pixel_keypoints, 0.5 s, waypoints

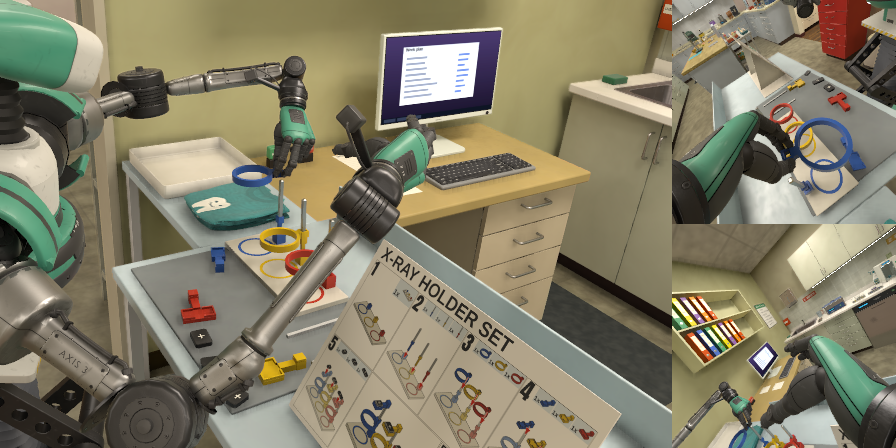R 60 -125 972, -34 -30 89, 91 -35 22, 96, tips 15 -12 123, 21 106 124, 4 106 125, -13 107 122, -28 104 102. L -125 -122 1490, -29 89 34, -38 -44 81, 14, tips 15 -31 125, 24 -60 126, 6 -61 125, -10 -43 56, -22 -42 51. Base. Camera 1614, 8 -89 -45

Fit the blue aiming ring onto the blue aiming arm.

R577395499504388499576349499 L460338526444412519449416527t502483495i498509497m500507497r500500500l501501500 B500500500
